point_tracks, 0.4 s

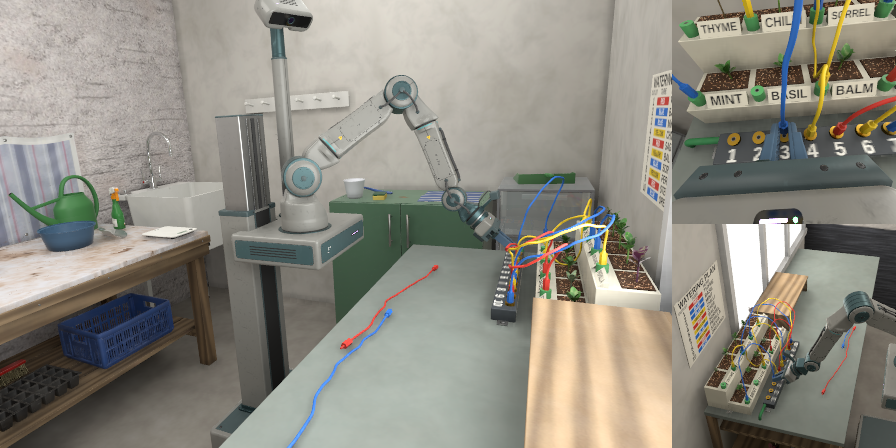R 521 70 1281, 74 66 -17, -41 24 -88, 11. Base. Camera 472, -6 -97 -23
0: (480.5, 220.2, 1.301)
1: (513.2, 245.5, 1.295)
2: (512.6, 248.6, 1.267)
base: (0.000, 0.000, 0.000)

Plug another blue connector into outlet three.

0: (480.7, 222.4, 1.305)
1: (513.1, 248.4, 1.293)
2: (512.8, 250.3, 1.275)
